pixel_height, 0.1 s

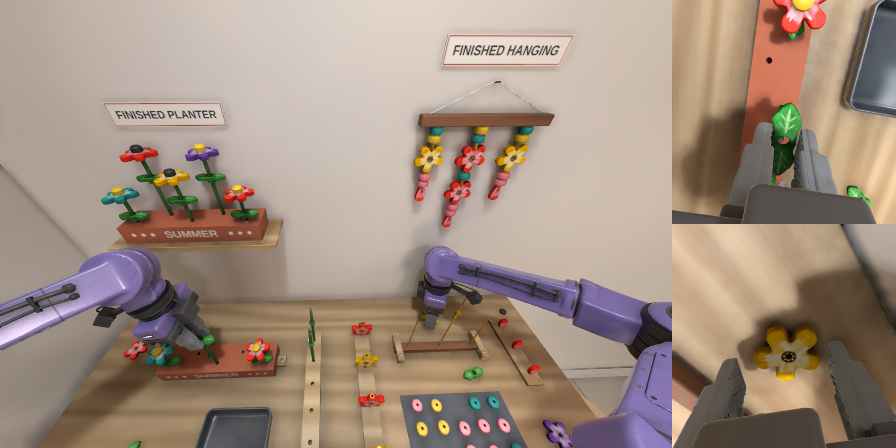R 282 614 369, 11 99 -5, 39 0 92, 63. L -291 477 231, 18 98 1, 2 1 -100, 19. Base. Camera 646, 0 60 80, 100 0 0

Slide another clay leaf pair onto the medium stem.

R430313032500500500500 L198339155500500500481 B500500500
